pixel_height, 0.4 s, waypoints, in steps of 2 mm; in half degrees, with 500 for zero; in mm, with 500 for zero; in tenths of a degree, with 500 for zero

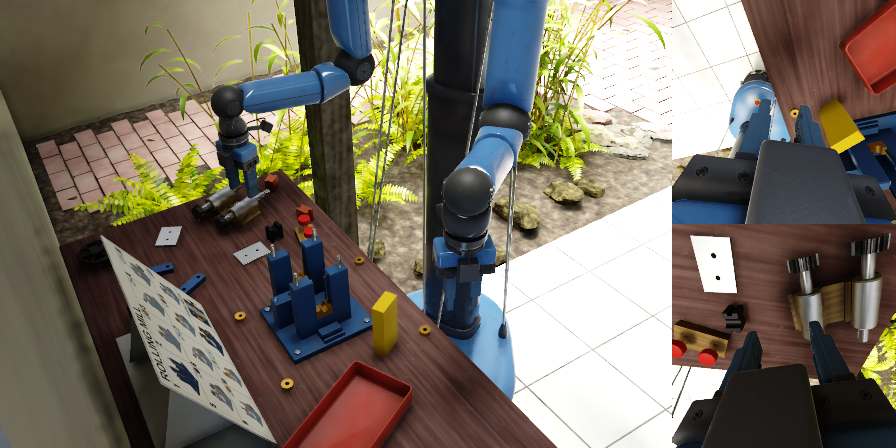R -282 859 1327, 0 100 0, -75 0 66, 55. L 161 797 837, 0 100 0, -100 0 -4, 30. Base. Camera 1778, -4 60 80, 100 7 0

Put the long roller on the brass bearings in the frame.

R238186449501496500500 L460298491 B500500500
